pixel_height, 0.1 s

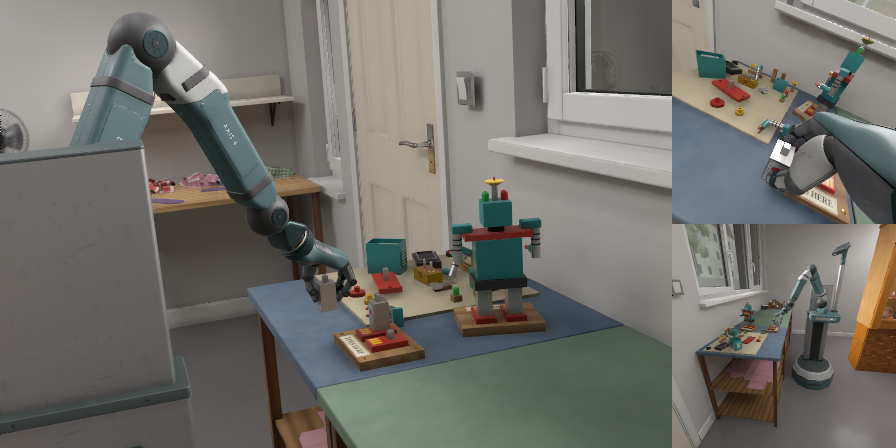R -56 458 1428, -10 94 34, 97 0 26, 27, tips 15 26 125, 24 68 126, 7 69 125. Base. Camera 557, -2 22 98, 100 8 0

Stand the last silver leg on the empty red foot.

R325293099500500500486t502516496i499491498m500493498 B451500501
